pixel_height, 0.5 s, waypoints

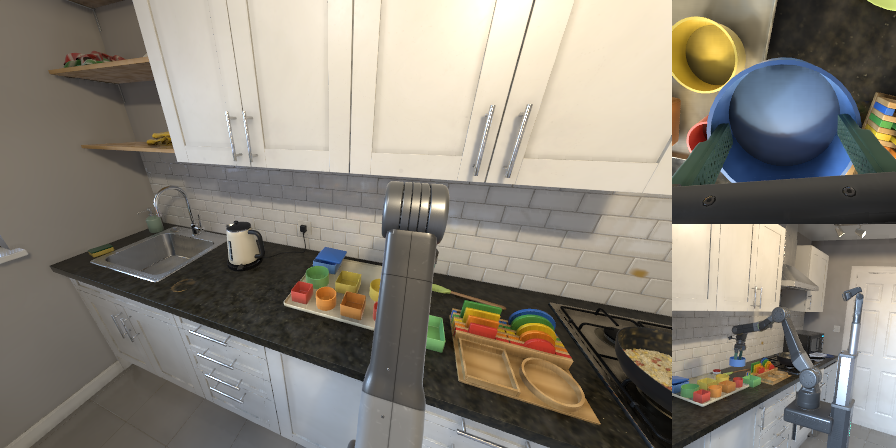R 290 504 680, 0 100 10, 100 0 -2, 91. Base. Camera 691, 0 40 91, 100 0 0

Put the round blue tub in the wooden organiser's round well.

R456295184500512500502 B500500500
